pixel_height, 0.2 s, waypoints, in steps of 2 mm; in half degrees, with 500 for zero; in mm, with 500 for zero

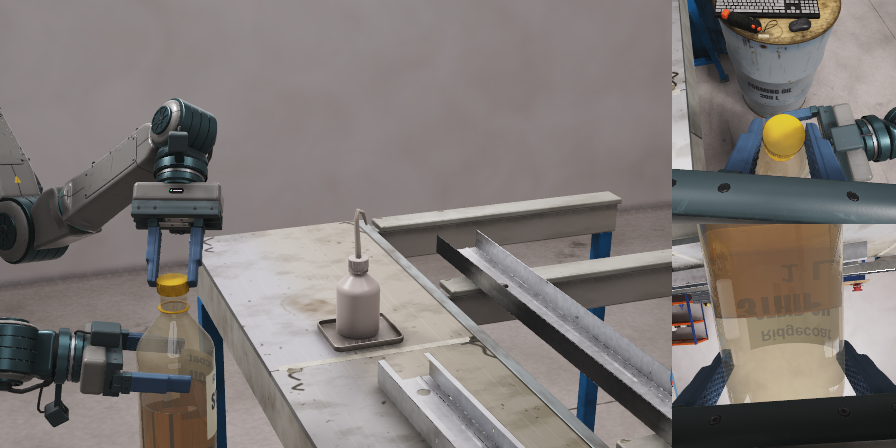R -201 659 1285, 96 18 20, -20 0 98, 97. L -202 538 1288, -1 71 -71, -100 0 1, 38. Camera 1771, 0 34 94, 100 0 0

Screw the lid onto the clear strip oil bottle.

R176362557500499499490 L171277615500500500490
